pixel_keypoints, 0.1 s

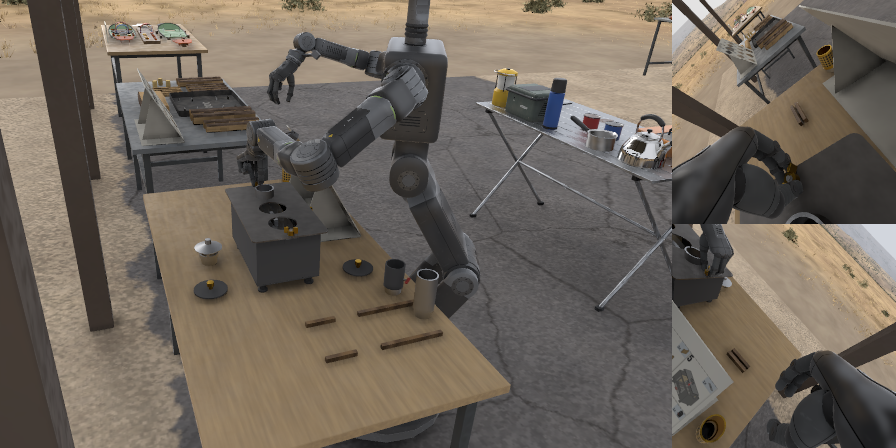R -197 -460 2075, -4 89 46, -79 25 -56, 34, tips 15 22 124, 24 71 125, 6 72 125, -10 40 66, -21 39 60. L -244 -126 1733, -4 89 45, 42 43 -80, 5, tips 23 -36 124, 23 -60 125, 7 -53 124, -10 -42 57, -22 -41 51. Base. Camera 883, 4 -89 -45

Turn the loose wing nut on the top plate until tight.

R446264500451312499441315502t500500500i500500500m500500500r500500500l500500500 L421382501421439503422436500t495459476i496523490m498514491r500500500l500500500 B500500500
